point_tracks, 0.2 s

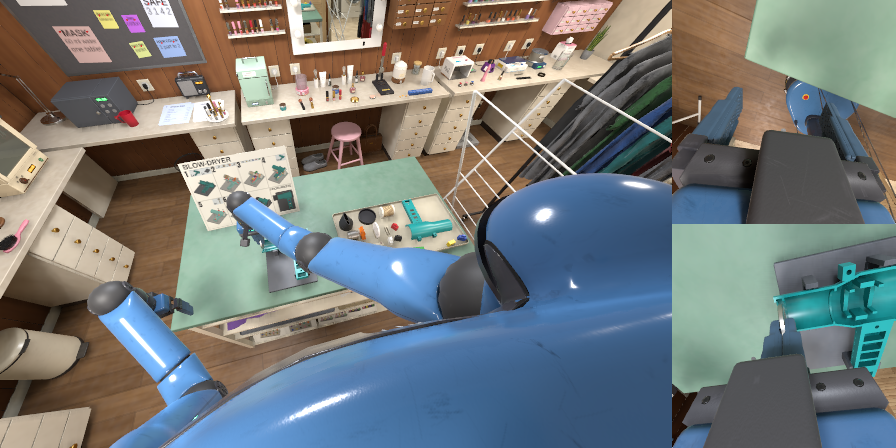R -294 62 871, 0 56 83, 97 -19 13, 5. L -509 291 695, 0 55 83, 90 -36 24, 94. Base. Camera 860, 0 -56 -83
0: (249.6, 221.2, 0.771)
1: (256.1, 239.5, 0.869)
2: (262.6, 238.2, 0.872)
10: (143.4, 307.6, 0.595)
11: (190.3, 308.5, 0.709)
12: (150.8, 325.2, 0.682)
base: (0.000, 0.000, 0.000)

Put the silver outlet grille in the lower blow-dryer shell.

0: (249.5, 221.2, 0.773)
1: (256.7, 239.3, 0.870)
2: (261.9, 238.3, 0.873)
10: (143.3, 307.6, 0.596)
11: (190.3, 308.5, 0.709)
12: (150.7, 325.2, 0.682)
